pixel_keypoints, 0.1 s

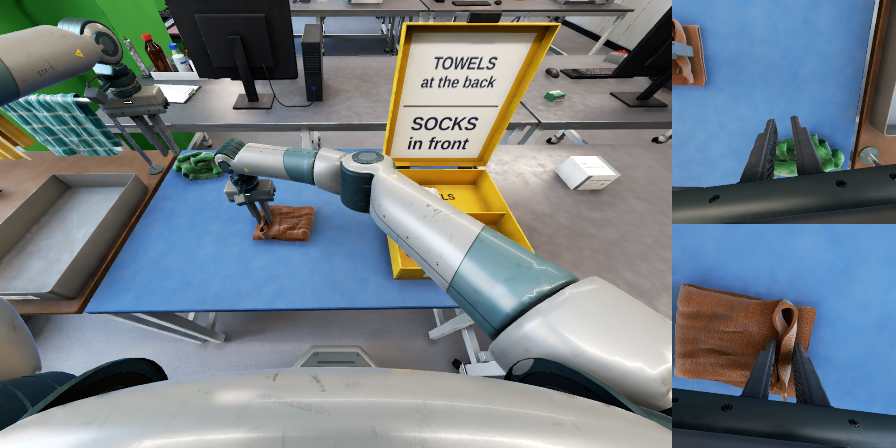R -241 -14 761, 3 58 81, -100 2 2, 24. L -492 -217 663, 0 58 82, -98 15 -10, 20. Base. Head 0 54. Camera 648, 0 -58 -82

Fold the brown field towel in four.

R414457500430493501417493498 L305329500 B500500500
